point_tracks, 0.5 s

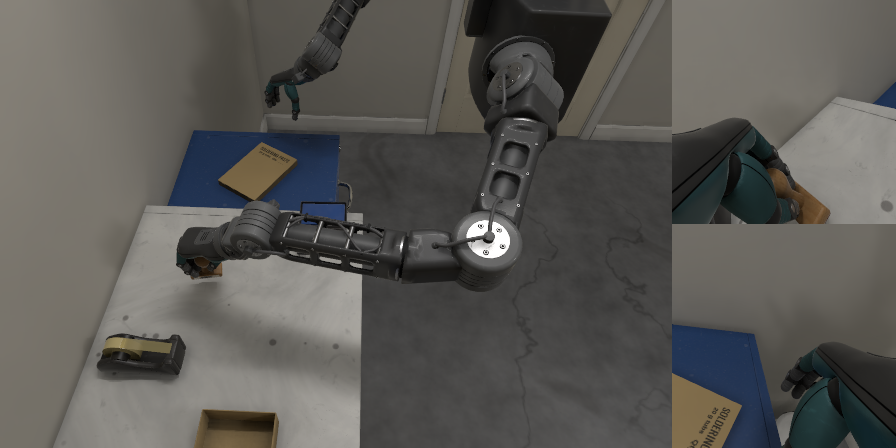R -146 -316 1301, -10 70 71, -79 -49 37, 72, tips 15 3 124, 21 90 125, 4 90 125, -13 91 122. L -259 77 931, -19 58 79, 95 33 -1, 8, tips 15 -34 124, 20 -58 125, 4 -55 124, -13 -53 122. Base. Camera 1764, 0 -62 -78
0: (283.0, 67.4, 1.216)
1: (294.4, 114.9, 1.284)
2: (269.6, 101.5, 1.318)
3: (0.015, 0.003, 0.124)
4: (0.021, 0.090, 0.125)
5: (0.004, 0.090, 0.125)
6: (-0.013, 0.091, 0.122)
10: (201.4, 227.6, 0.836)
11: (210.1, 264.6, 0.931)
12: (196.8, 260.0, 0.931)
13: (0.015, -0.034, 0.124)
14: (0.020, -0.058, 0.125)
15: (0.004, -0.055, 0.124)
16: (-0.013, -0.053, 0.122)
base: (0.000, 0.000, 0.000)

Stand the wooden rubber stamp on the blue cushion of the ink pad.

0: (283.0, 67.5, 1.216)
1: (294.4, 115.0, 1.284)
2: (269.6, 101.5, 1.318)
3: (0.015, 0.004, 0.124)
4: (0.021, 0.091, 0.126)
5: (0.004, 0.091, 0.125)
6: (-0.012, 0.090, 0.122)
10: (258.0, 196.8, 0.881)
11: (259.9, 233.4, 0.978)
12: (251.4, 229.3, 0.980)
13: (0.017, -0.045, 0.121)
14: (0.020, -0.050, 0.123)
